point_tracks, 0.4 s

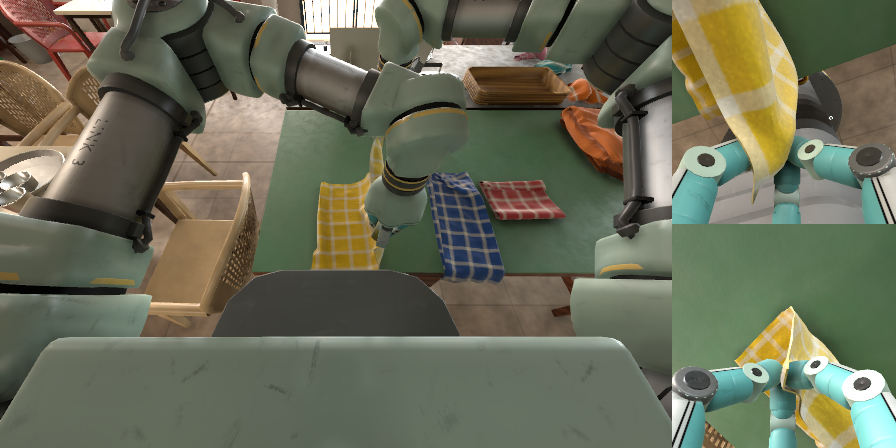R 105 -231 557, 0 34 94, 25 91 -33, 0, tips 0 -9 143, 6 4 143, -7 3 143. L 93 19 439, 0 53 85, 99 -14 9, 0, tips 0 8 143, 5 -3 142, -6 -1 142. Base. Head 0 58. Camera 1389, 0 -53 -85
0: (388.0, 86.1, 0.444)
1: (376.1, 127.1, 0.560)
2: (378.6, 133.4, 0.554)
3: (0.000, -0.009, 0.143)
4: (0.006, 0.004, 0.143)
5: (-0.007, 0.003, 0.143)
10: (396.8, 193.2, 0.337)
11: (387.3, 231.8, 0.439)
12: (377.4, 233.3, 0.438)
13: (0.000, 0.008, 0.143)
14: (0.005, -0.003, 0.142)
15: (-0.006, -0.001, 0.142)
base: (0.000, 0.000, 0.000)
head: (-0.001, 1.012)

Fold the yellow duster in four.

0: (403.5, 109.3, 0.485)
1: (387.7, 139.1, 0.606)
2: (393.7, 153.2, 0.590)
3: (0.000, 0.014, 0.127)
4: (-0.023, -0.013, 0.116)
5: (0.022, -0.012, 0.116)
10: (413.8, 211.2, 0.376)
11: (407.6, 241.6, 0.480)
12: (386.6, 244.9, 0.476)
13: (0.000, -0.014, 0.128)
14: (-0.022, 0.013, 0.117)
15: (0.021, 0.012, 0.118)
head: (-0.003, 1.010)
